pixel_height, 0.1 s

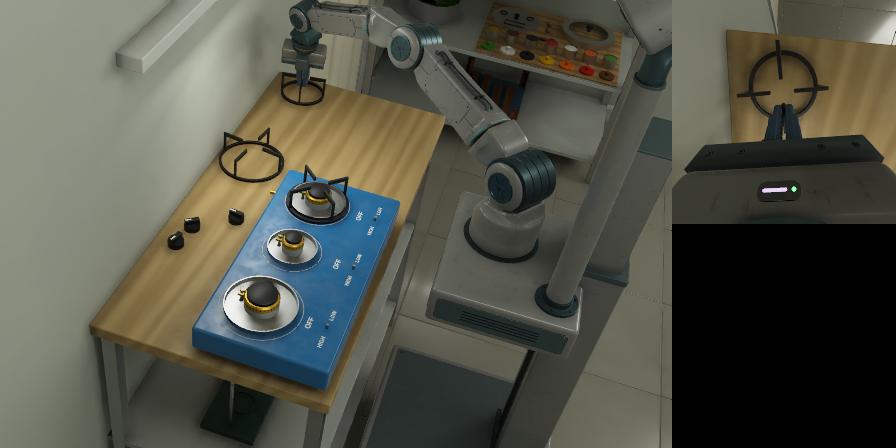R 43 1184 1906, 3 98 21, 99 0 -14, 4. Base. Camera 1246, 7 66 75, 99 -11 0

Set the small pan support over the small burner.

R302074086500499500496
